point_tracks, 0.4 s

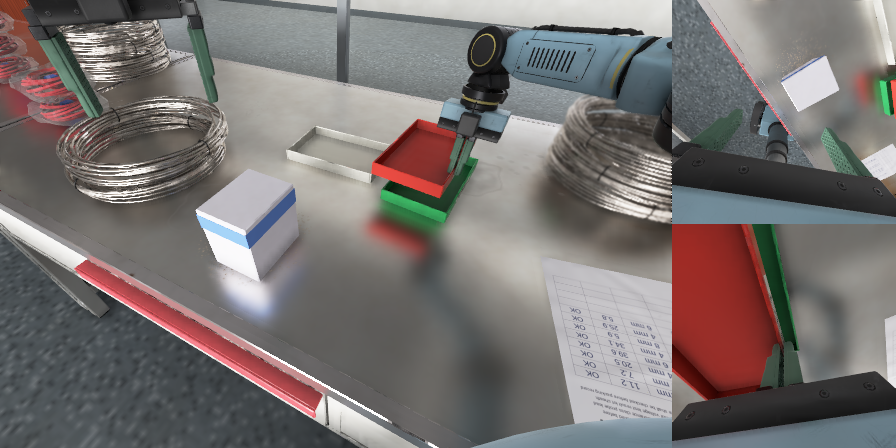R 243 -114 627, -10 81 58, 84 39 -39, 3. L -200 -140 339, 0 71 70, 95 -22 22, 110. Camera 456, 0 -71 -70
0: (476.7, 105.7, 0.557)
1: (449.1, 164.7, 0.632)
2: (460.4, 168.4, 0.623)
10: (91.3, -51.6, 0.254)
11: (213.6, 87.7, 0.353)
12: (85.0, 102.6, 0.324)

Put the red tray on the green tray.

0: (476.9, 110.3, 0.578)
1: (450.9, 166.9, 0.652)
2: (460.4, 170.0, 0.645)
10: (90.9, -51.1, 0.254)
11: (213.4, 88.1, 0.353)
12: (84.6, 103.0, 0.324)
